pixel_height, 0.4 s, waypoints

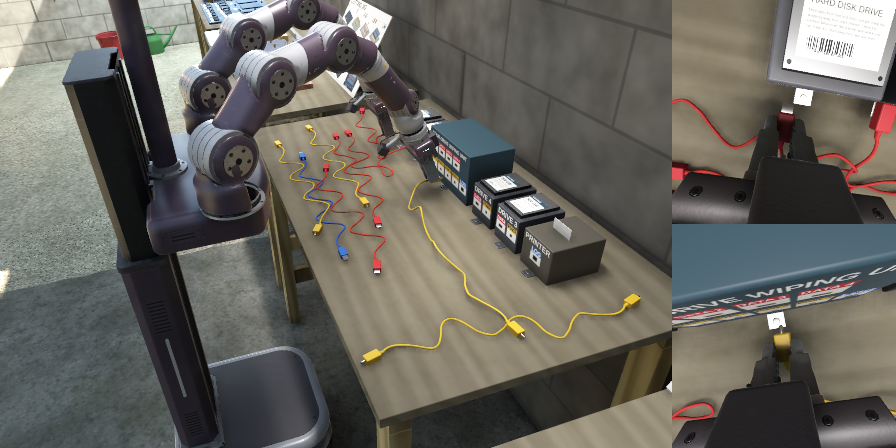R 209 679 1241, 35 93 10, 29 0 -96, 16. L 119 682 1540, 27 96 9, 29 1 -96, 16. Base. Camera 732, -3 55 83, 100 6 0

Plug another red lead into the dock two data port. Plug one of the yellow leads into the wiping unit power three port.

R434173053500498500484 L390130049498499501484
